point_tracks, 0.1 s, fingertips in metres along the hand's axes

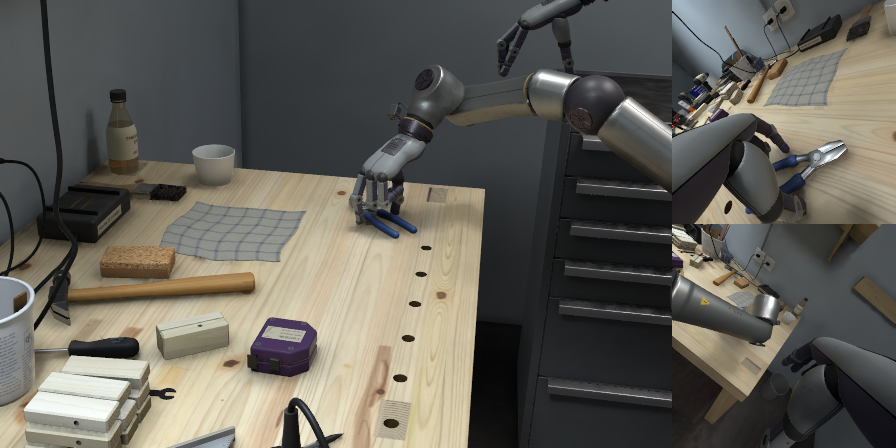R 385 -296 1686, -2 91 41, -99 -6 8, 106, tips 16 -12 136, 28 115 137, 6 116 138, -18 116 134. L 79 -20 1623, -3 92 40, 74 -25 63, 36, tips 17 -10 137, 26 -90 138, 5 -33 89, -11 -29 80. Camera 1563, 2 -91 -41
0: (543.2, 5.2, 1.637)
1: (569.0, 70.1, 1.681)
2: (502.7, 67.1, 1.692)
3 thumb: (0.016, -0.012, 0.136)
4 index: (0.028, 0.115, 0.137)
5 middle: (0.006, 0.116, 0.138)
6 ring: (-0.018, 0.116, 0.134)
10: (381.4, 150.4, 1.576)
11: (388.5, 208.6, 1.641)
12: (367.1, 215.8, 1.606)
13 thumb: (0.017, -0.010, 0.137)
14 index: (0.026, -0.090, 0.138)
15 middle: (0.005, -0.033, 0.089)
16 ring: (-0.011, -0.029, 0.080)

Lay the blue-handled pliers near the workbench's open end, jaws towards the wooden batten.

10: (381.2, 150.5, 1.576)
11: (388.8, 208.5, 1.641)
12: (366.8, 216.0, 1.605)
15 middle: (0.005, -0.036, 0.097)
16 ring: (-0.011, -0.030, 0.086)
